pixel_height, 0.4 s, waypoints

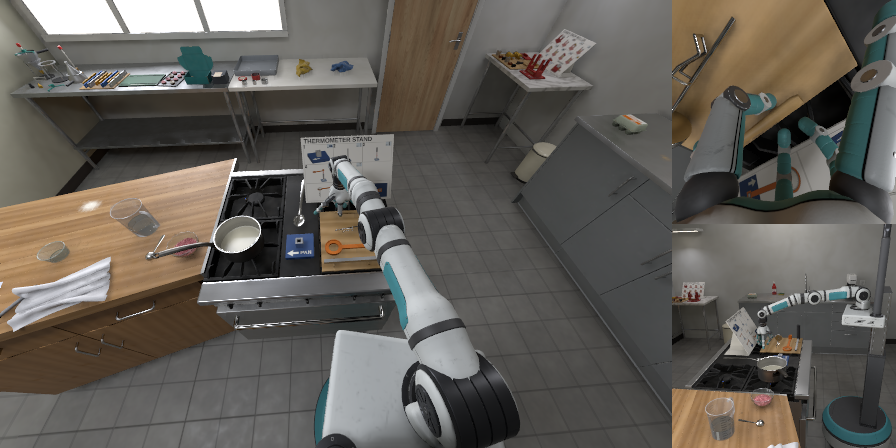R 24 842 740, 3 100 0, 5 0 100, 40, tips 0 -29 147, 112 -36 130, 16 22 146, -16 22 146, -108 -35 134. Base. Head 8 52. Camera 908, 0 79 61, 100 0 0

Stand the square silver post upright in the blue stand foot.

R341203131500499499501t500500500i500500500m500501499r499500499l494498495 B500500500 E499500
